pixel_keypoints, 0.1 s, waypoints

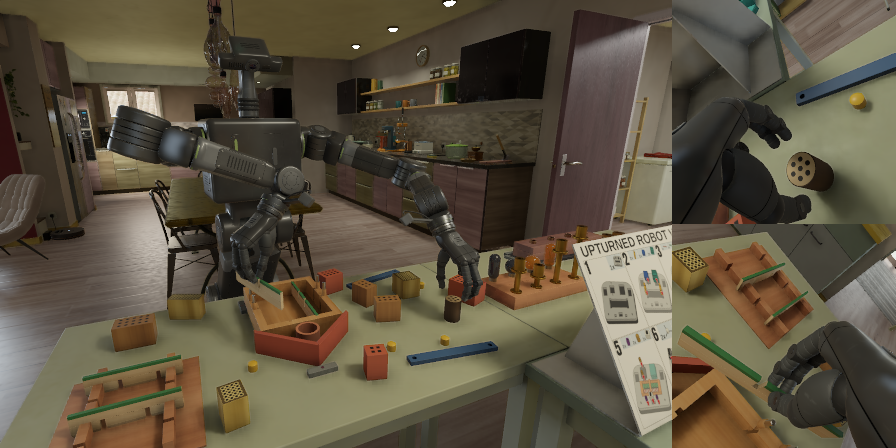R -178 113 793, 2 97 25, -74 18 -65, 1, tips 15 38 125, 23 54 125, 6 54 126, -10 43 55, -22 42 51. L 287 157 874, 1 97 26, -55 -21 81, 58, tips 15 -10 125, 24 -83 126, 6 -83 125, -10 -40 66, -21 -39 60. Base. Camera 462, -1 -97 -26

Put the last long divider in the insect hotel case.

R437504592442574585436576595t501512496i499495498m499492496r500499500l501500501 L620525500605588497629603504t500500500i500500500m500500500r500500500l500500500 B500500500
